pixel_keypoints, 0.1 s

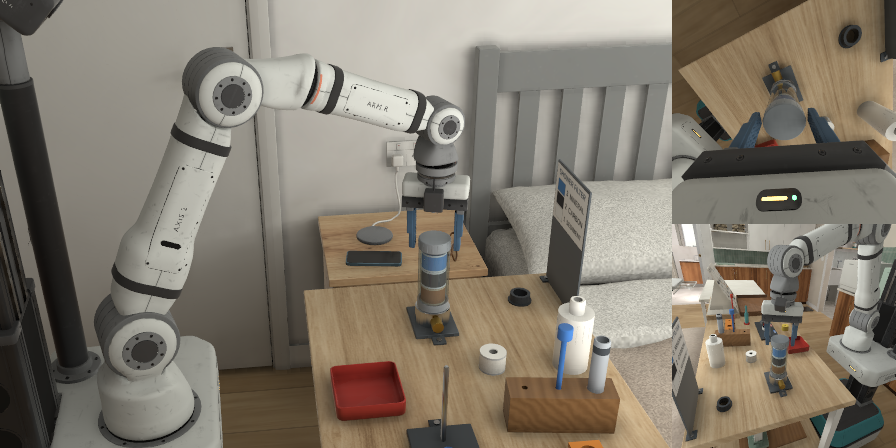R 174 30 1401, 3 89 45, 98 7 -20, 67. Camera 1612, -3 -89 -45

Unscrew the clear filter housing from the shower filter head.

R598435502573525501620531502
